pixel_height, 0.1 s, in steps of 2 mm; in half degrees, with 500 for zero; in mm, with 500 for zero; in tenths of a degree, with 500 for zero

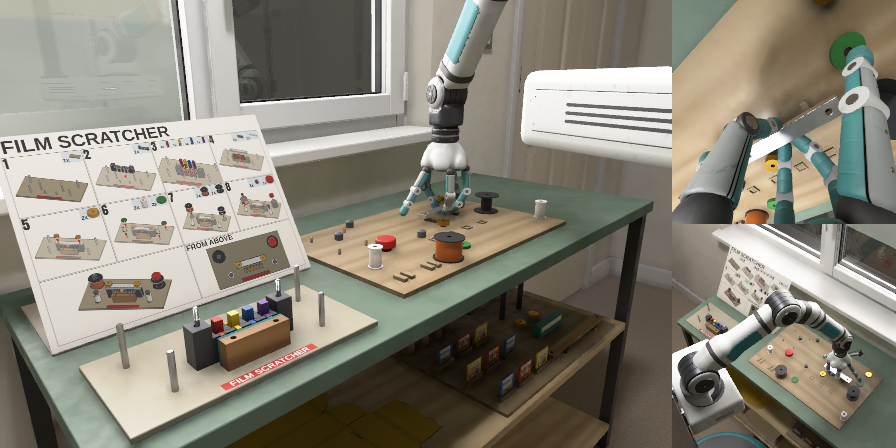R 236 307 1110, 0 100 0, 66 0 -75, 20, tips 0 -17 147, 100 -33 140, 11 16 146, -10 15 147, -98 -32 141. Base. Camera 1103, -1 29 96, 100 2 0

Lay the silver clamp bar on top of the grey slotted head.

R442201403500500500485t500513494i500500501m497492496r504489495l499500499 B500500500
